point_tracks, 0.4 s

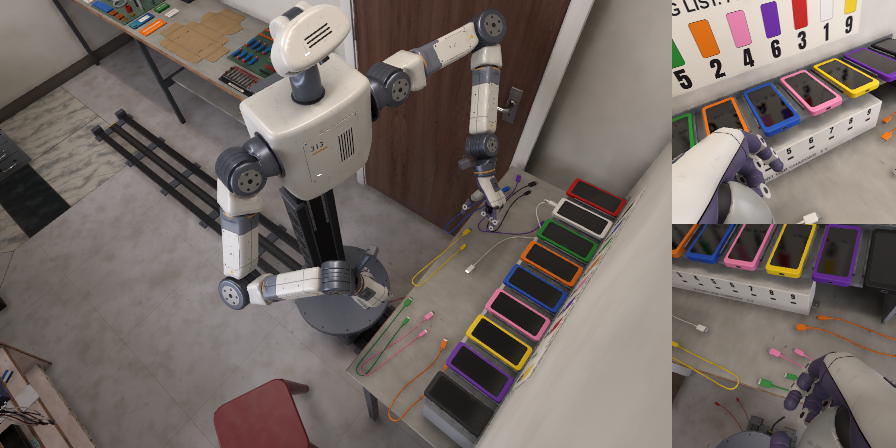R 111 155 1177, 13 -17 98, 72 69 2, 11, tips 17 29 107, 17 66 108, 6 43 74, -10 40 66, -22 39 60. L 426 -11 1280, -25 75 61, -65 -60 47, 54, tips 15 2 124, 15 -89 123, 6 -44 75, -10 -40 66, -21 -39 60. Base. Camera 2104, -10 -54 -84
0: (373.2, 293.1, 1.060)
1: (371.1, 275.1, 1.177)
2: (379.2, 282.8, 1.178)
3: (0.017, 0.029, 0.107)
4: (0.017, 0.066, 0.108)
5: (0.006, 0.043, 0.074)
6: (-0.010, 0.040, 0.066)
7: (-0.022, 0.039, 0.060)
10: (495.7, 187.3, 1.206)
11: (466.8, 212.1, 1.297)
12: (486.6, 226.7, 1.262)
13: (0.015, 0.002, 0.124)
14: (0.015, -0.089, 0.123)
15: (0.006, -0.044, 0.075)
16: (-0.010, -0.040, 0.066)
17: (-0.021, -0.039, 0.060)
base: (0.000, 0.000, 0.000)

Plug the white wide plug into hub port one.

0: (373.6, 293.2, 1.060)
1: (371.4, 275.1, 1.177)
2: (379.5, 282.9, 1.178)
4: (0.018, 0.066, 0.108)
5: (0.006, 0.043, 0.075)
7: (-0.021, 0.039, 0.060)
10: (492.4, 212.3, 1.279)
11: (468.2, 236.4, 1.364)
12: (480.0, 245.8, 1.341)
13: (0.016, -0.016, 0.107)
14: (0.017, -0.071, 0.108)
15: (0.006, -0.044, 0.074)
16: (-0.010, -0.040, 0.067)
17: (-0.020, -0.039, 0.060)
